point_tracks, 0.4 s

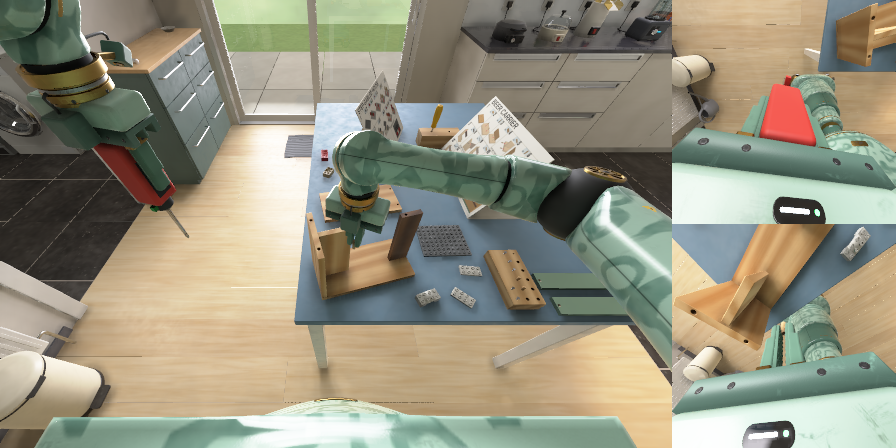R 40 34 544, 1 65 76, 92 30 -26, 6. L -283 -69 372, -2 63 77, 97 19 -13, 42. Base. Head 0 50. Camera 710, 0 -64 -77
0: (356.9, 198.6, 0.453)
1: (348.0, 236.8, 0.548)
2: (359.3, 240.6, 0.541)
10: (81.6, 92.1, 0.279)
11: (161.7, 179.9, 0.368)
12: (125.2, 172.9, 0.376)
base: (0.000, 0.000, 0.000)
head: (-0.001, 0.874)

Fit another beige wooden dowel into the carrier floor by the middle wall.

0: (314.8, 194.0, 0.449)
1: (314.1, 233.2, 0.544)
2: (321.9, 237.0, 0.538)
10: (80.7, 91.2, 0.278)
11: (158.3, 178.9, 0.367)
12: (127.7, 173.0, 0.374)
